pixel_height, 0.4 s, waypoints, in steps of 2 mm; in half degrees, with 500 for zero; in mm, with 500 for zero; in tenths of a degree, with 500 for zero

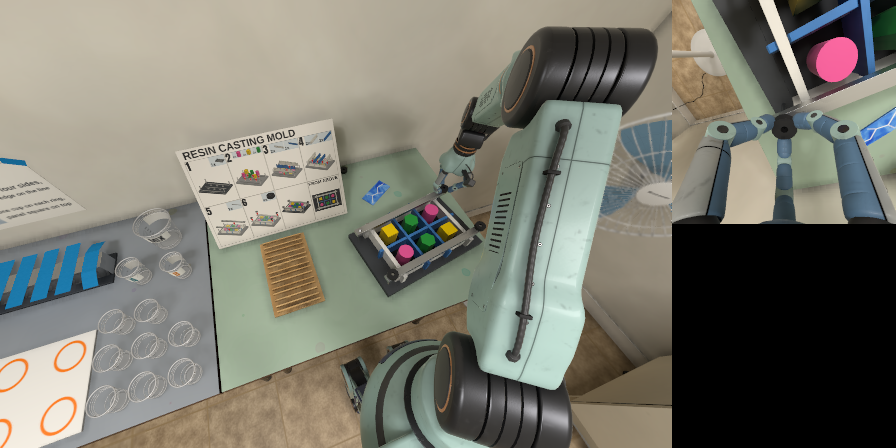R 343 626 548, -1 100 0, -90 -1 44, 23, tips 0 -20 146, 19 9 145, -15 9 145. Base. Camera 1515, 0 84 54, 100 0 0

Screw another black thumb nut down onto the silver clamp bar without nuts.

R443185444499607500485t501513494i482491491m512492494 B500500500
